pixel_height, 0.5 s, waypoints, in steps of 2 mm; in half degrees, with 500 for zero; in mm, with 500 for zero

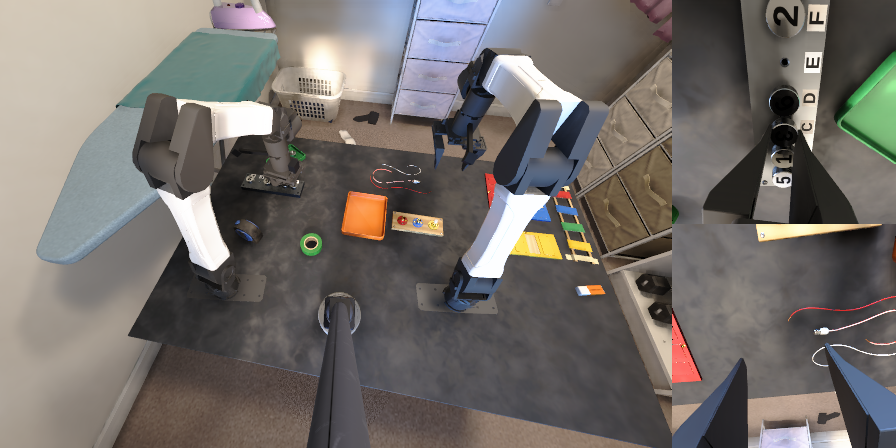R 324 501 477, -1 100 1, -100 -1 8, 75. L -195 594 502, 1 100 1, 36 -1 93, 24. Camera 1368, 0 87 50, 100 0 0

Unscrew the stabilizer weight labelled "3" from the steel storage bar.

R449165433 L275180387500372499490
